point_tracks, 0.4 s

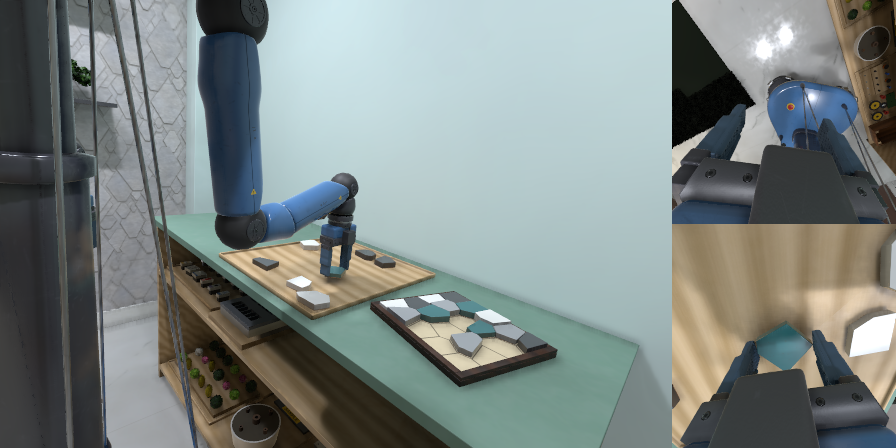R -3 120 952, -10 97 23, -65 11 -75, 70. L -675 45 880, -11 97 23, 99 9 8, 94. Base. Camera 1133, 11 -97 -23
0: (338.6, 224.4, 0.925)
1: (344.3, 263.4, 0.985)
2: (322.9, 270.0, 0.918)
10: (66.9, 194.3, 0.853)
11: (93.6, 242.7, 0.885)
12: (46.4, 238.9, 0.875)
base: (0.000, 0.000, 0.000)

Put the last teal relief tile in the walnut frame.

0: (355.7, 224.0, 0.867)
1: (358.5, 265.5, 0.926)
2: (341.0, 272.5, 0.862)
10: (66.9, 194.3, 0.853)
11: (93.6, 242.7, 0.885)
12: (46.3, 238.9, 0.875)
